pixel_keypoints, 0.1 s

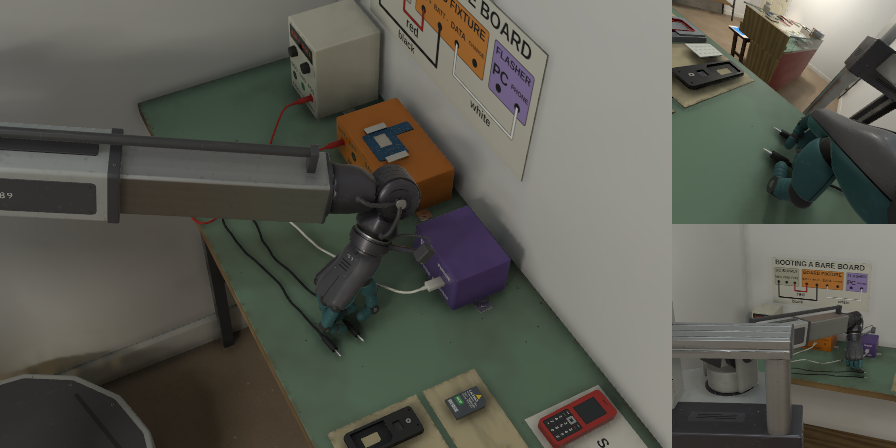R 24 159 1372, 11 74 66, -81 45 -37, 7, tips 18 29 104, 18 66 105, 6 36 87, -9 31 78, -18 32 70. Camera 1994, -1 -66 -75

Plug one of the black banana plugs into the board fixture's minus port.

R507577506522650506507665505i500500500m500500500r500500499l501500500
